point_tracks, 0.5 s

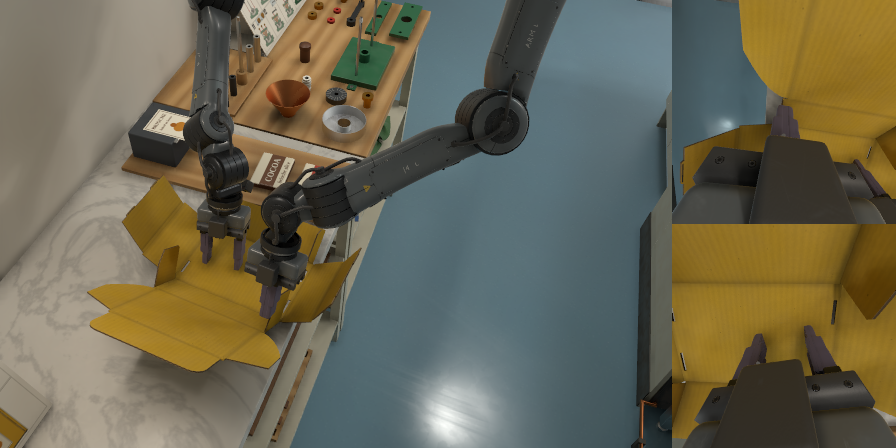R -232 71 1327, -12 85 52, -98 -19 10, 56. L -122 152 1163, -20 86 47, -92 -33 22, 0. Base. Camera 1078, 5 -65 -75
0: (223.3, 207.3, 1.266)
1: (239.5, 261.5, 1.324)
2: (204.0, 254.1, 1.331)
10: (277.6, 251.5, 1.106)
11: (262.2, 305.6, 1.165)
12: (272.2, 309.7, 1.161)
base: (0.000, 0.000, 0.000)

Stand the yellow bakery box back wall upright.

0: (225.0, 209.0, 1.275)
1: (241.1, 262.8, 1.333)
2: (205.5, 255.3, 1.341)
10: (292.8, 229.3, 1.150)
11: (277.5, 282.0, 1.211)
12: (287.3, 285.9, 1.206)
